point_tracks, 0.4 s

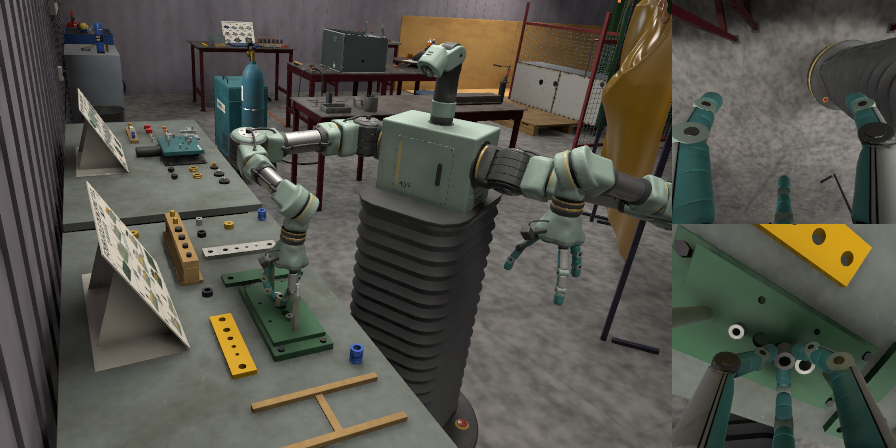R -132 175 1285, -20 92 34, -41 -40 82, 18, tips 0 -16 146, 16 9 147, -15 8 147. L 441 111 1104, -7 91 41, -81 -29 50, 142, tips 0 82 147, 71 -41 147, -71 -41 147. Base. Camera 753, 7 -91 -41
0: (288.9, 250.6, 1.244)
1: (283.1, 299.2, 1.269)
2: (278.0, 291.2, 1.301)
3: (0.000, -0.016, 0.146)
4: (0.016, 0.009, 0.147)
5: (-0.015, 0.008, 0.147)
10: (560.6, 224.2, 1.055)
11: (508.4, 263.5, 1.145)
12: (587.4, 290.2, 1.063)
13: (0.000, 0.082, 0.147)
14: (0.071, -0.041, 0.147)
15: (-0.071, -0.041, 0.147)
base: (0.000, 0.000, 0.000)

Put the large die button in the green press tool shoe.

0: (290.9, 252.6, 1.247)
1: (284.0, 299.5, 1.278)
2: (280.9, 294.6, 1.297)
3: (0.001, -0.007, 0.142)
4: (0.003, 0.000, 0.140)
5: (-0.003, 0.002, 0.141)
10: (560.5, 224.1, 1.055)
11: (508.4, 263.6, 1.145)
12: (587.4, 290.2, 1.063)
